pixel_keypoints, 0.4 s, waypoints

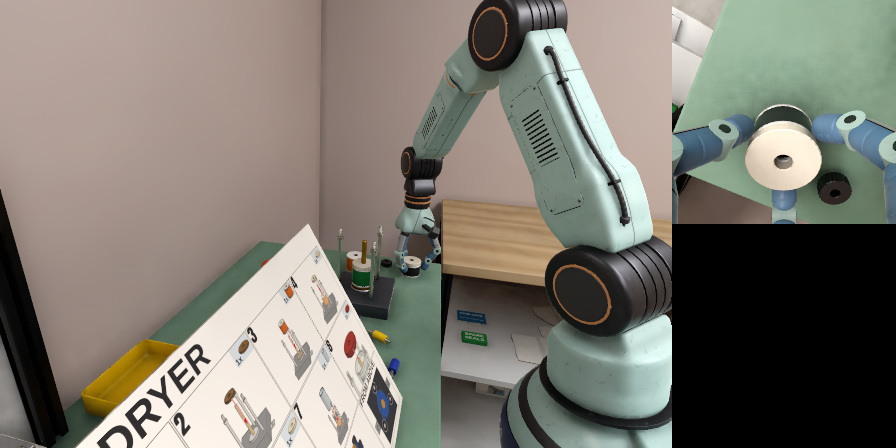R 187 97 960, -2 94 35, -97 -11 22, 45, tips 0 -31 146, 26 14 146, -26 15 146. Base. Camera 448, 3 -94 -35

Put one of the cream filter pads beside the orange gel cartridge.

R578489500590560498558554502t500493500i507504500m493504500 B500500500
